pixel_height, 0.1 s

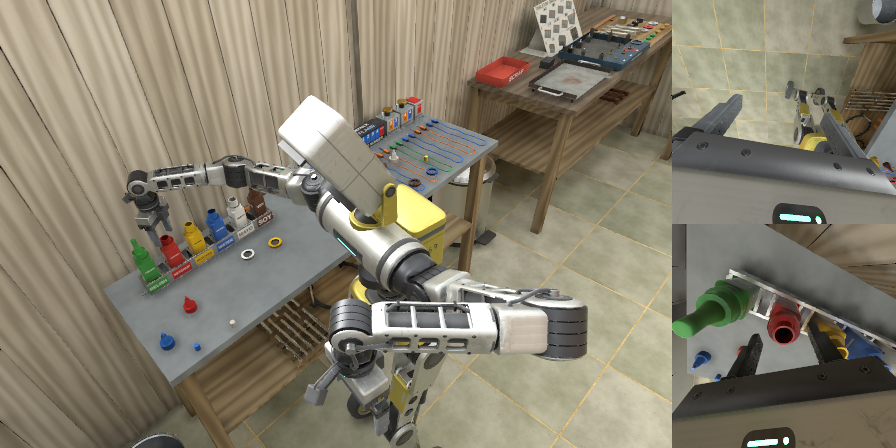R -645 929 1078, 0 100 0, 18 0 98, 64. L -26 735 388, 0 100 0, -55 0 84, 110. Base. Camera 1095, -6 65 76, 100 9 0

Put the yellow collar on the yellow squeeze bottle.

R163225202500503500503 L359398360 B500500500
